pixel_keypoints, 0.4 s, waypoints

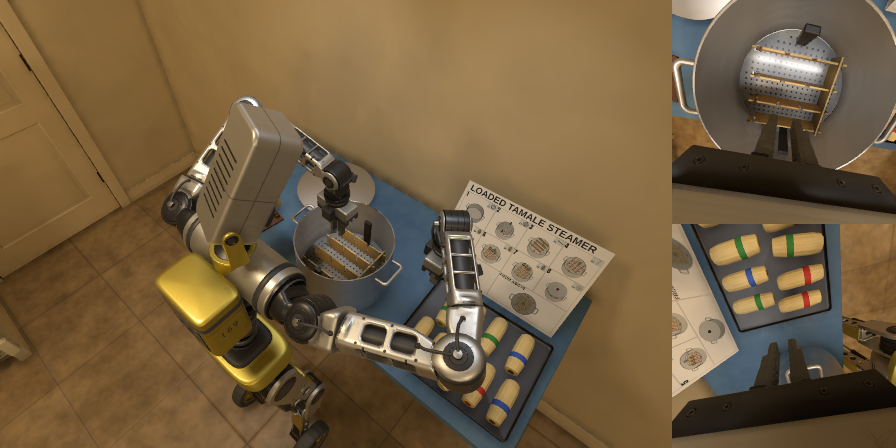R 254 133 993, 1 64 77, -66 58 -47, 14. L 5 13 1137, 2 64 77, 72 52 -46, 20. Base. Camera 1109, -2 -64 -77

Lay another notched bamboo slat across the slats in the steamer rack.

R608535500602570500595583500 L458428554466476550458465550 B500500500
